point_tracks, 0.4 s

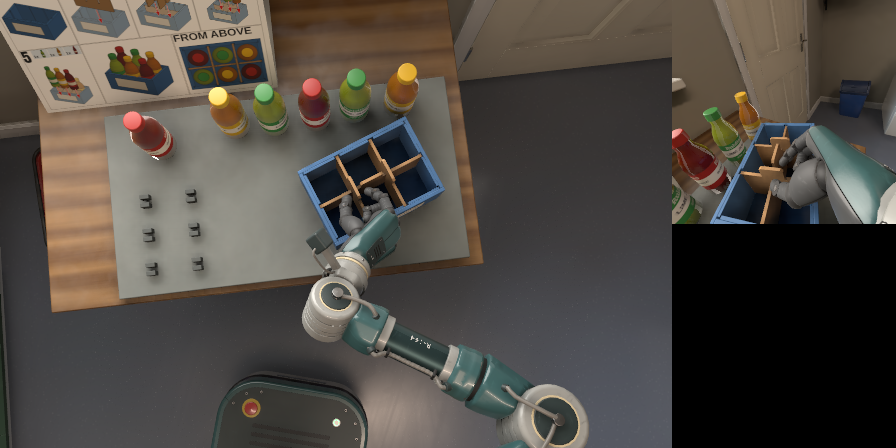R 38 -42 1043, -25 -58 78, 94 -35 4, 11, tips 15 28 125, 15 65 126, 6 45 72, -10 40 65, -22 40 58. Base. Camera 1155, 0 -11 -99
0: (381.3, 241.6, 0.950)
1: (349.3, 200.2, 1.042)
2: (367.6, 193.3, 1.044)
3: (0.015, 0.028, 0.125)
4: (0.015, 0.065, 0.126)
5: (0.006, 0.045, 0.072)
6: (-0.010, 0.040, 0.065)
7: (-0.022, 0.040, 0.058)
base: (0.000, 0.000, 0.000)

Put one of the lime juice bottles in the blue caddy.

0: (382.5, 239.3, 0.913)
1: (349.3, 196.5, 1.005)
2: (368.1, 189.5, 1.007)
5: (0.006, 0.044, 0.074)
6: (-0.010, 0.040, 0.066)
7: (-0.021, 0.039, 0.059)
